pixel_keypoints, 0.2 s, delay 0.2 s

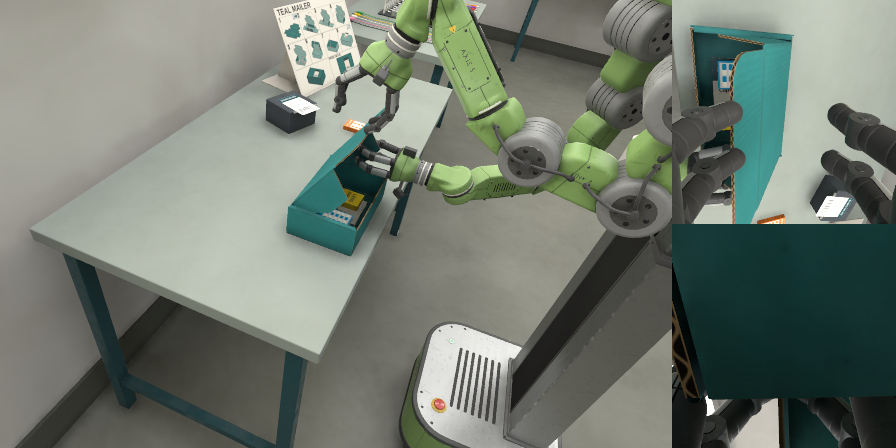R 63 -183 1120, -91 -36 20, -38 54 -75, 0, tips 19 -8 146, 18 5 146, -18 6 146, -18 -7 146. L 40 -217 871, -46 59 66, -84 -54 -9, 55, tips 19 36 146, 18 -35 147, -18 -35 146, -18 35 147. Base. Camera 1506, 13 -75 -65

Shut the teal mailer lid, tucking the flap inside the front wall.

R567414501524389501522393501t500521488i500474485m500470481r500532479 L538275587500338587534364574t500500500i500500501m500500500r500500500 B500500500
